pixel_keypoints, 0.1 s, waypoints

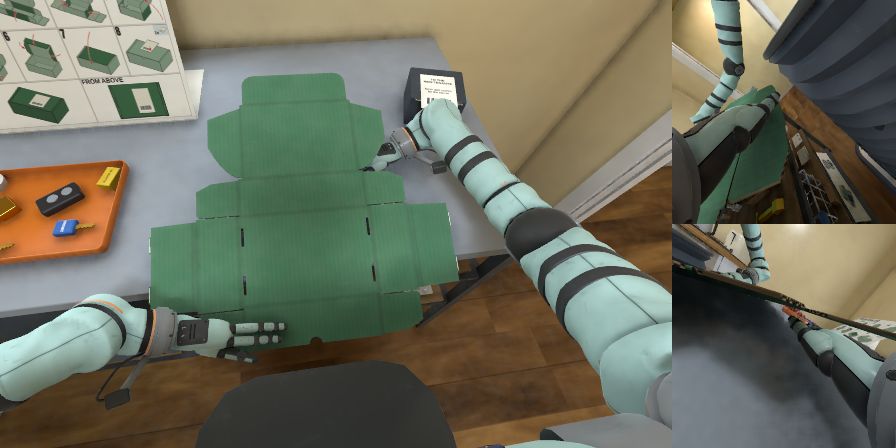R 45 -73 631, -39 71 59, -88 -11 -46, 23, tips 47 87 62, 22 120 82, 4 126 89. L -165 201 500, 24 46 86, -96 24 14, 22, tips 47 -87 62, 22 -118 85, 4 -127 88. Base. Head -8 50. Camera 1302, 3 -50 -86

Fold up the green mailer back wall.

R546374499529450502508444497t500500500i500500500m500502497 L351646445386670457413661456t499499500i500498497m499499499 B501500500 E502501
